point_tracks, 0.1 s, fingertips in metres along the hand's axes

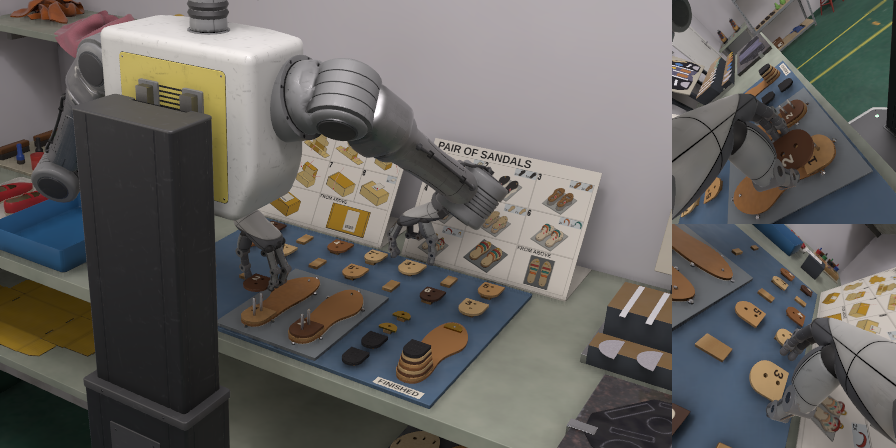R 180 75 2151, -3 91 41, -85 -24 48, 74, tips 11 6 134, 25 95 135, 7 96 135, -11 44 71. L -158 115 1919, -3 91 41, -85 -24 47, 51, tips 13 -17 134, 26 -84 135, 6 -84 135, -11 -47 60. Base. Camera 989, 3 -91 -41
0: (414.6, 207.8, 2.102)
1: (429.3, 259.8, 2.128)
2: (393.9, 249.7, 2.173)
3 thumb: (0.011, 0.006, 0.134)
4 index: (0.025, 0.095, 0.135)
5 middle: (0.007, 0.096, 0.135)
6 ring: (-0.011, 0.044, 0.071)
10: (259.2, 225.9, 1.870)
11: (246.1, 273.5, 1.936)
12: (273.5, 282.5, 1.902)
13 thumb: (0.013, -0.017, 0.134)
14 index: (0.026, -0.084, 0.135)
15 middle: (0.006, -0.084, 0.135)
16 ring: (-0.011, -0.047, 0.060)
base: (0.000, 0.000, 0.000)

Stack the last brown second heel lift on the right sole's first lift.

0: (414.6, 207.8, 2.102)
1: (429.2, 259.7, 2.129)
2: (394.0, 249.7, 2.173)
3 thumb: (0.011, 0.005, 0.134)
5 middle: (0.007, 0.096, 0.136)
10: (257.2, 230.6, 1.857)
11: (246.8, 279.4, 1.919)
12: (268.5, 286.6, 1.892)
13 thumb: (0.013, -0.039, 0.130)
14 index: (0.025, -0.073, 0.133)
15 middle: (0.006, -0.073, 0.132)
16 ring: (-0.011, -0.046, 0.060)
